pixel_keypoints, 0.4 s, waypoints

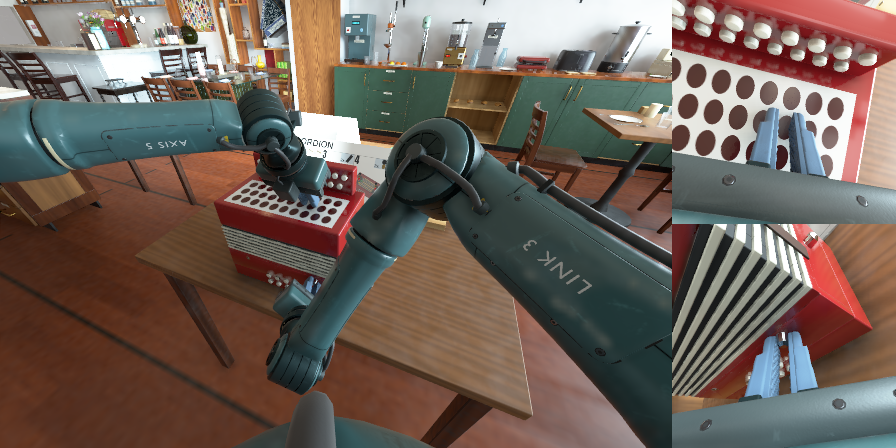R -51 133 541, 2 -26 96, 71 68 17, 11. L -54 -50 508, 18 38 91, 93 23 -28, 12. Base. Head -4 38. Camera 521, 0 -79 -62

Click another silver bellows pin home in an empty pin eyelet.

R467644499468581497482600500 L453416518482469512465464515 B500500500
